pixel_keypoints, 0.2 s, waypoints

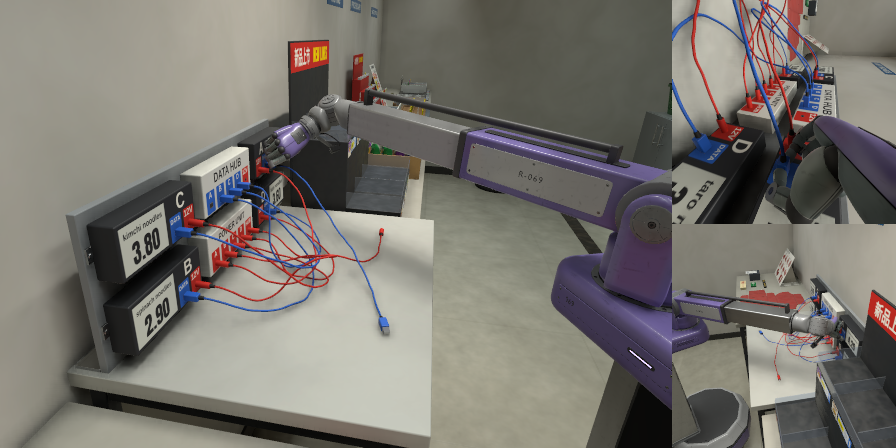R -182 -153 1191, -78 48 39, -22 38 -90, 0, tips 21 35 105, 20 58 102, 7 32 70, -8 29 64, -17 31 57. Base. Camera 1354, 2 -92 -39

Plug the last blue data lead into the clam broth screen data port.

R461375501428411501425414501t501526480i505478483m500500500r500500499l501500501 B500500500
